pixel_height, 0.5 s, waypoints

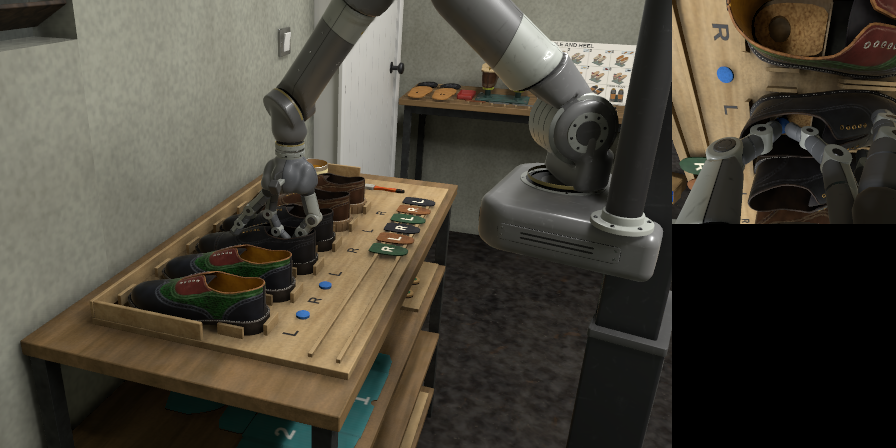R -86 550 1255, 0 100 0, -95 0 32, 3, tips 0 -15 176, 30 115 164, 0 11 178, -30 114 165. Base. Camera 641, 1 39 92, 100 -2 0

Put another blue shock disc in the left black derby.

R290223114500500500509t500495500i500509493m500506500r500510492 B500500500
